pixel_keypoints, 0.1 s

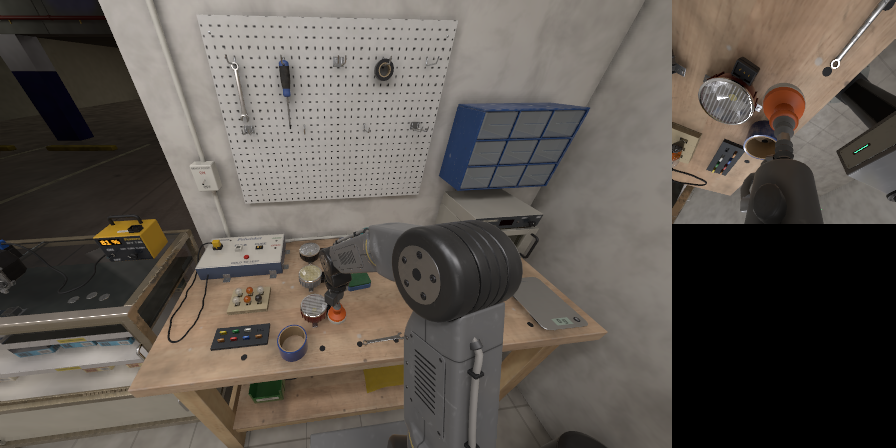R 3 253 685, 0 83 56, 82 32 -47, 0. Base. Camera 723, 0 -83 -56

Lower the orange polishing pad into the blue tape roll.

R484590472482628474488634474
